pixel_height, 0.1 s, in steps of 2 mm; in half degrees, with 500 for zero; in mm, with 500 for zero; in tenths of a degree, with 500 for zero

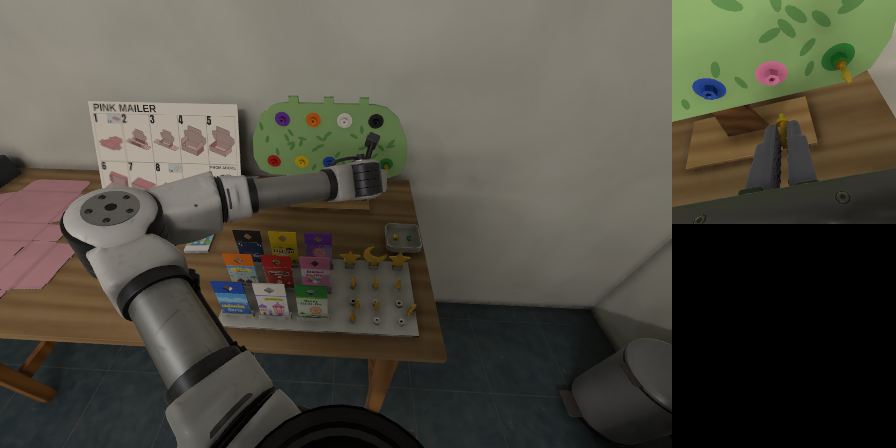R 60 436 615, 5 58 81, 100 0 -6, 8. Base. Camera 1342, 0 69 72, 100 0 0

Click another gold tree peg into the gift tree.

R356173452510499499492
